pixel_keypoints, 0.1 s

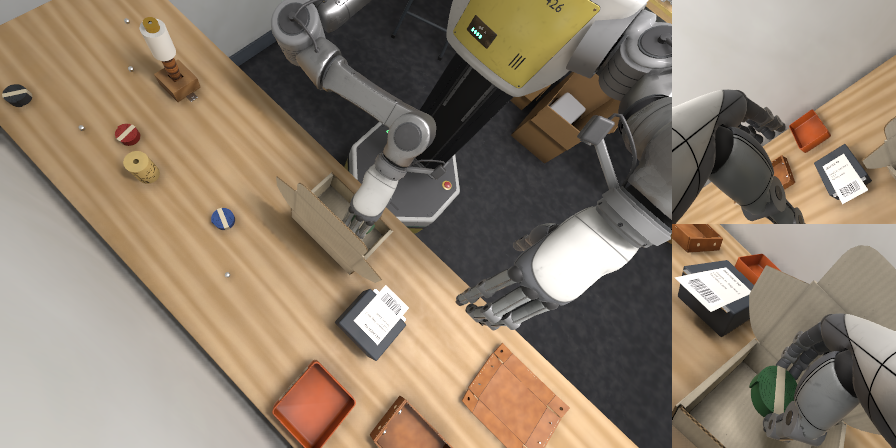R 63 -10 743, -17 31 94, -52 78 -35, 48, tips 13 19 134, 25 85 135, 6 83 135, -11 78 131. L 219 65 440, -13 27 95, 69 -67 29, 104, tips 9 10 133, 25 -112 135, 7 -113 135, -11 -113 131. Base. Camera 825, 14 -27 -95

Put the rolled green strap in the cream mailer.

R539467516530484510519510517t499516498i499492499m500492498r500500500 L728544501680523500631618500 B500500500
